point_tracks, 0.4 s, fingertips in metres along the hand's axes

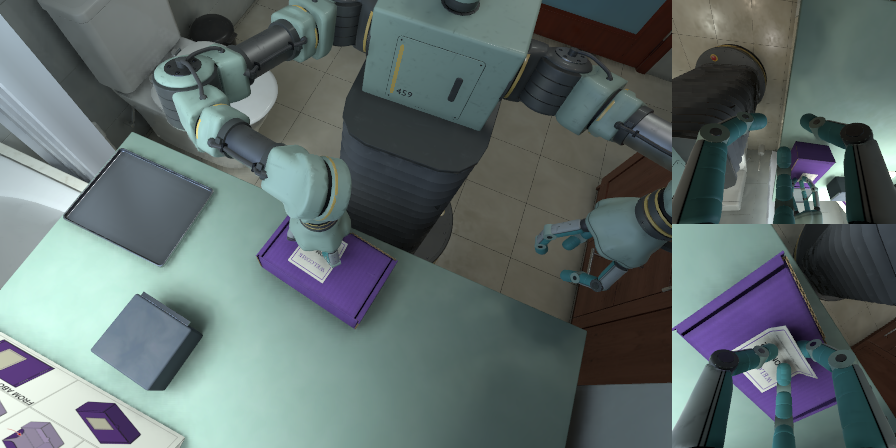R -24 35 705, 1 34 94, 100 6 -3, 20, tips 0 -16 145, 18 10 147, -15 8 145. L 352 49 608, -23 37 90, 19 93 -33, 44, tips 0 30 147, 26 -16 147, -26 -15 146. Base. Camera 745, 4 -40 -92
0: (318.7, 219.5, 0.592)
1: (310.7, 242.0, 0.706)
2: (332.8, 243.3, 0.705)
3 thumb: (0.000, -0.016, 0.145)
4 index: (0.018, 0.010, 0.147)
5 middle: (-0.015, 0.008, 0.145)
10: (631.6, 226.5, 0.500)
11: (568.9, 274.2, 0.597)
12: (553.1, 234.9, 0.619)
13 thumb: (0.000, 0.030, 0.147)
14 index: (0.026, -0.016, 0.147)
15 middle: (-0.026, -0.015, 0.146)
base: (0.000, 0.000, 0.000)

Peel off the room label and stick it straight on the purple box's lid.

0: (321.1, 213.1, 0.583)
1: (306.8, 234.1, 0.699)
2: (343.6, 236.2, 0.696)
3 thumb: (0.000, -0.035, 0.148)
4 index: (0.026, 0.015, 0.148)
5 middle: (-0.027, 0.016, 0.147)
10: (631.2, 227.1, 0.500)
11: (568.5, 274.8, 0.597)
12: (552.7, 235.2, 0.619)
14 index: (0.027, -0.015, 0.147)
15 middle: (-0.027, -0.015, 0.147)
